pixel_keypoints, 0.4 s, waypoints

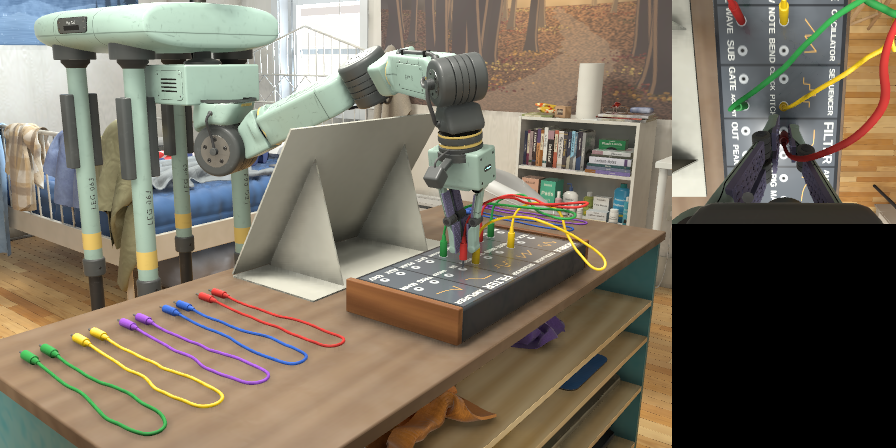R 200 23 1019, 13 91 38, 75 16 -64, 10. Base. Camera 368, 0 -97 -24

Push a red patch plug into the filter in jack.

R624424503621531502635536505 B500500500
